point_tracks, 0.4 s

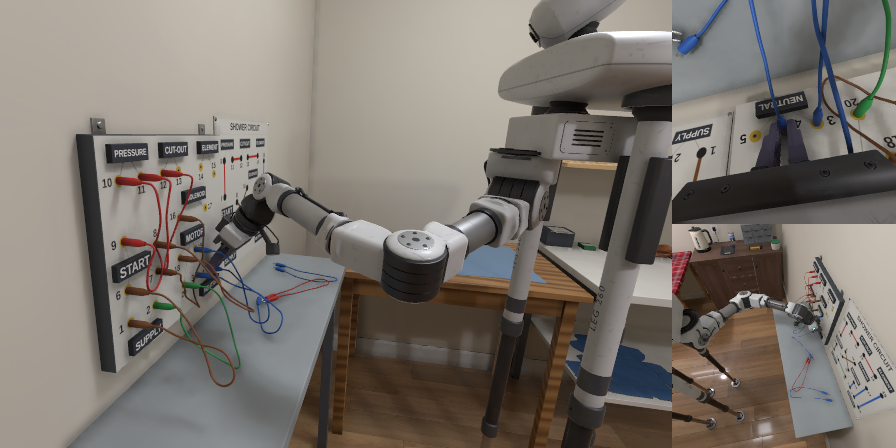R -278 92 844, -64 72 26, -14 22 -96, 11. Base. Camera 1247, 6 -97 -24
0: (243.1, 225.5, 0.812)
1: (215.7, 261.3, 0.859)
2: (209.5, 265.8, 0.829)
base: (0.000, 0.000, 0.000)

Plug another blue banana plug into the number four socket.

0: (243.7, 225.7, 0.813)
1: (217.8, 260.8, 0.865)
2: (208.8, 267.4, 0.821)
